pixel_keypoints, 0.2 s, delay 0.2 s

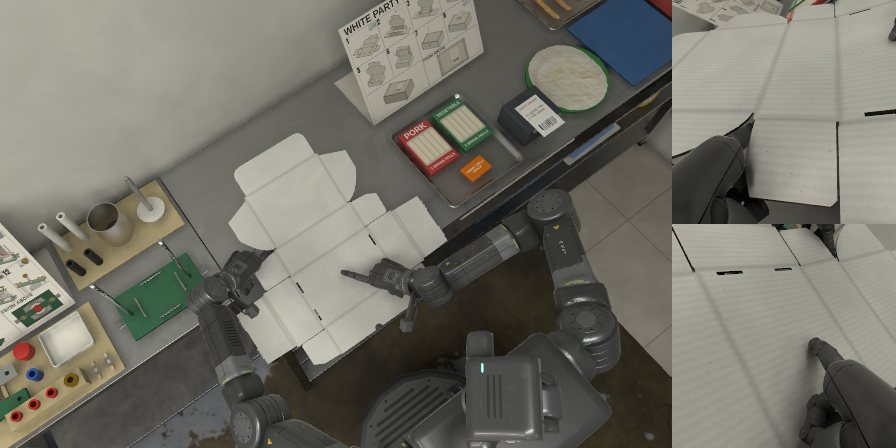R 116 162 1516, 0 26 97, -91 -40 11, 65, tips 15 16 107, 26 148 90, 6 44 74, -10 40 66, -21 39 60. L -201 131 1516, 12 28 95, -46 87 -19, 63, tips 16 -16 107, 26 -143 97, 6 -43 74, -10 -40 66, -22 -39 60. Base. Camera 2261, -5 -40 -91

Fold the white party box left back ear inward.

R539568508560601494535588505t500499500i504494507m500500500r500500500l500499500 L411564498414601498432555498t500500501i504495493m500500500r500500500l500500500 B500500500
